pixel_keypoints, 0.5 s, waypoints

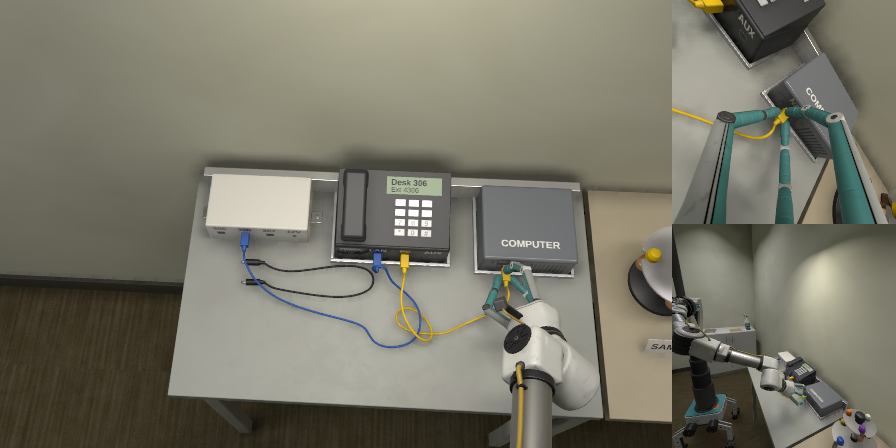R 309 96 1266, -6 -42 91, 92 -37 -11, 10, tips 0 -13 200, 8 3 200, -10 8 198. Base. Camera 1248, -1 -40 -92

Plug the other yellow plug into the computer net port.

R688627501656582501682567500t500489499i505504500m491505500 B500500500
